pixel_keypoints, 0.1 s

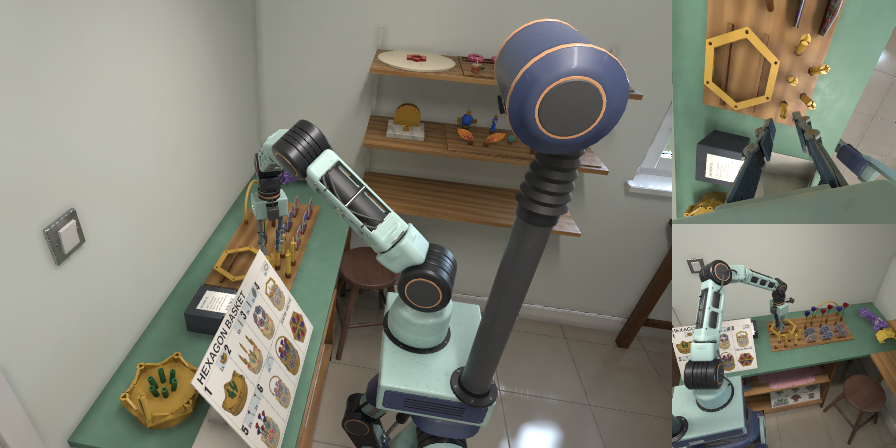R -200 69 1351, -5 83 55, 93 -16 33, 34. Base. Camera 970, 6 -83 -55

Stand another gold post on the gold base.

R433487504426538504443533504 B500500500
